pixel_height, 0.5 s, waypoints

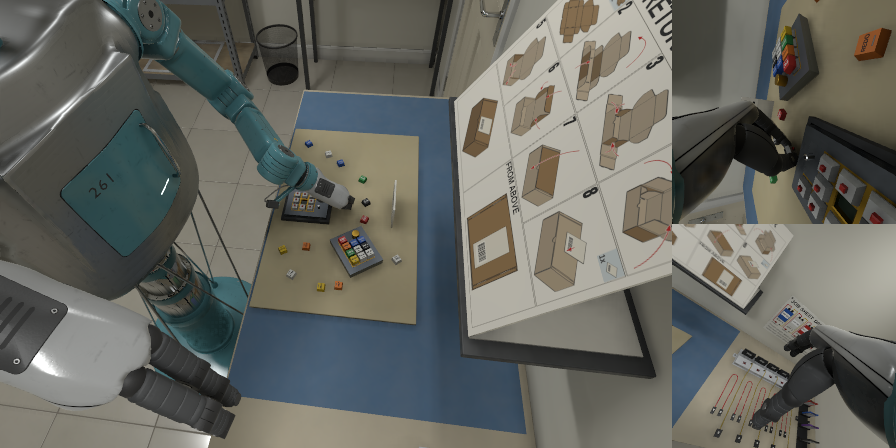R -142 289 69, 0 100 0, 95 0 -32, 96, tips 15 -12 123, 21 106 124, 4 106 125. L -11 795 604, 23 87 45, -89 0 45, 4, tips 15 -33 124, 16 -59 125, 6 -44 68. Base. Camera 818, -3 83 56, 100 3 0

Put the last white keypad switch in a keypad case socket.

L341190059490500506496t501492498i501507498m500500496
